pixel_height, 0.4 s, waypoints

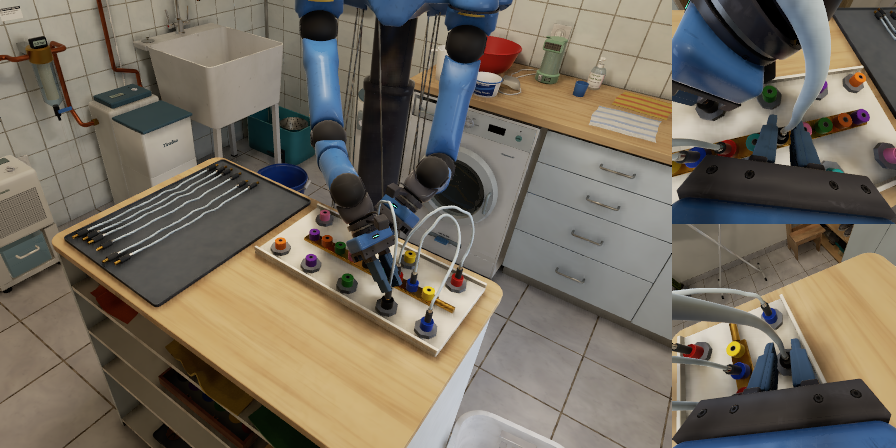R 154 730 772, 45 70 -55, -78 0 -63, 21. L 118 730 905, -61 71 -36, -51 0 86, 21. Base. Camera 820, 3 60 80, 100 -5 0

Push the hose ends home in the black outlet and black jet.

R390281096501500500487 L369242096501500499487 B500500500
